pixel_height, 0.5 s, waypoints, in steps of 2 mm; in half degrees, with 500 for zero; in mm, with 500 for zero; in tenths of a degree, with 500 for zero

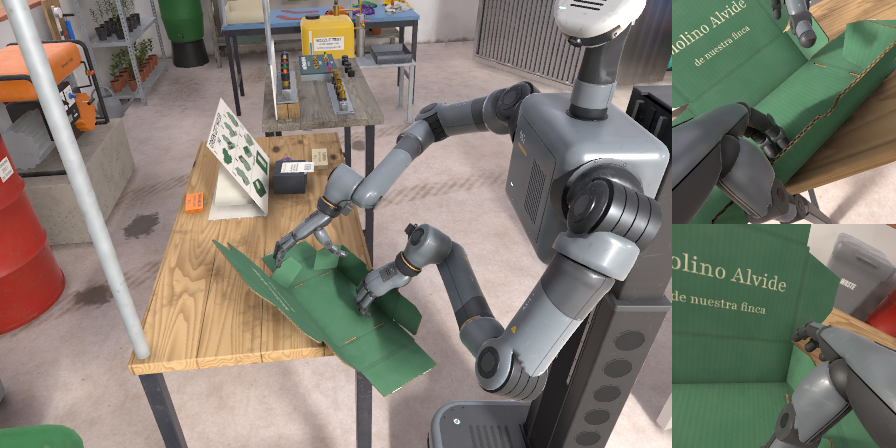R -86 757 969, 8 97 -24, -100 6 -7, 96, tips 17 -37 106, 32 129 106, 6 131 108, -20 130 104. L 78 832 909, -1 98 20, 97 -4 25, 57, tips 17 -10 124, 27 -83 124, 6 -84 124, -16 -84 121. Base. Camera 1655, -2 55 83, 100 3 0

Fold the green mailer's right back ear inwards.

R321260445500500499500t500500500i500500500m500500500r500500500 L377302406503500497500t500500499i500500500m500501500r499491502
